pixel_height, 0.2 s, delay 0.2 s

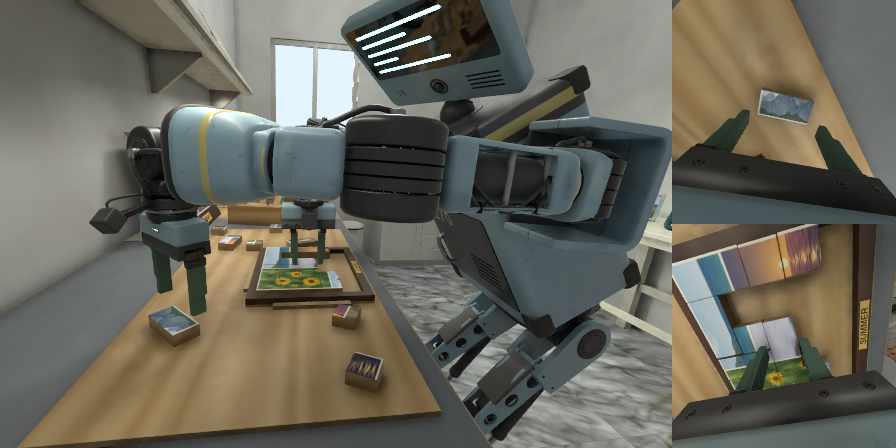R -53 244 636, 0 100 0, 99 0 14, 44. L -227 228 423, 0 100 0, -79 1 61, 92. Base. Camera 291, 1 25 97, 100 -4 0

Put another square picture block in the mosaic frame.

R294242072500501500507 L179293063 B500500500
